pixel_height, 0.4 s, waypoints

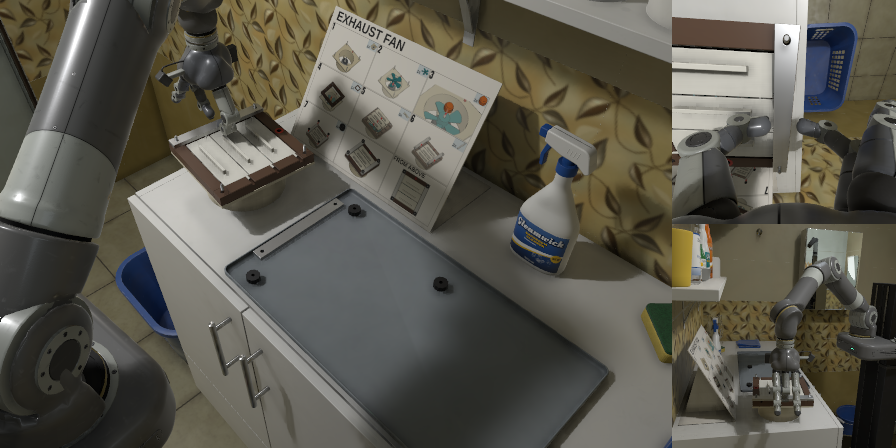R -258 703 998, -2 100 0, -61 -1 79, 31, tips 0 -28 158, 30 120 161, 0 26 161, -30 124 157. Camera 809, -1 71 70, 100 2 0

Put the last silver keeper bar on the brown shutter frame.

R214112127500500500499t500501500i500504497m500500500r500501499
